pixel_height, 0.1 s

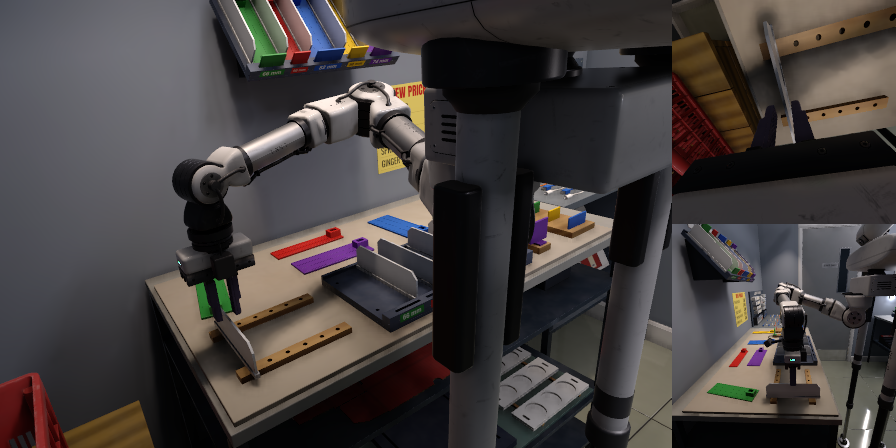R -220 382 644, 0 100 0, 84 0 55, 22. Base. Camera 484, -3 36 93, 100 9 0

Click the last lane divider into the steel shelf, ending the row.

R229320080 B500500500
